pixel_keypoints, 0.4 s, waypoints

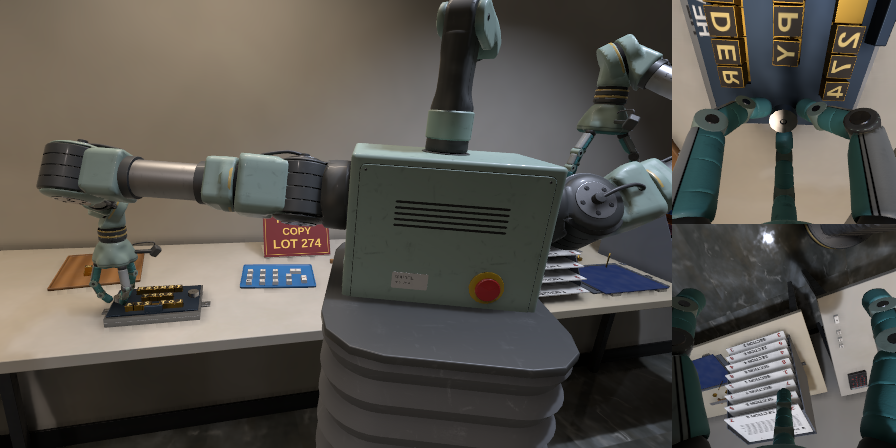R 566 -110 852, -6 96 29, -82 -21 54, 142, tips 0 -82 147, 71 41 147, -71 41 147. L -536 178 950, -6 95 29, 74 24 -63, 28, tips 0 22 146, 19 -11 147, -20 -11 147. Base. Camera 519, 6 -96 -29

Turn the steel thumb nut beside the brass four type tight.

R766342500 L278536498294607509275601488t500500500i501499499m500500499 B500500500
